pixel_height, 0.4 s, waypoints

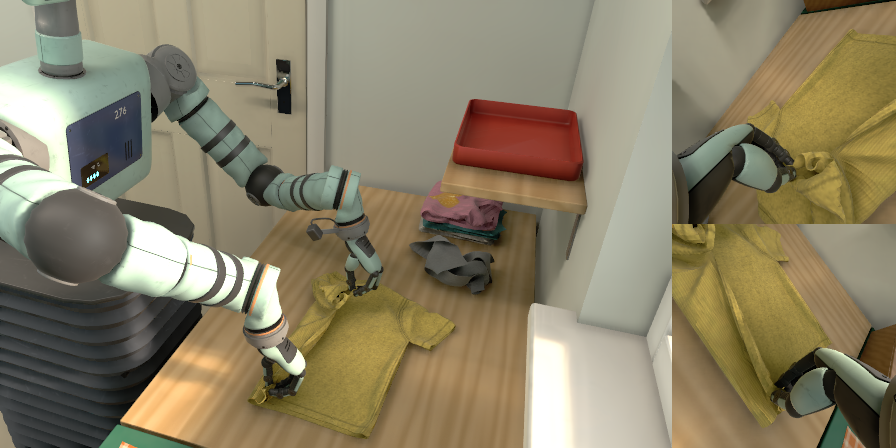R -86 687 635, -40 91 8, 89 41 -19, 0, tips 14 36 103, 16 48 105, 4 45 104. L 50 660 853, -28 95 12, -87 -30 38, 0, tips 12 -37 103, 17 -46 104, 3 -46 104. Base. Camera 723, 1 52 86, 100 -2 0

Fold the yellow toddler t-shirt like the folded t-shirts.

R274391022502501511500t502515493i500488495m500496498 L358304025503500507500t503485493i499511495m501504498 B500500500
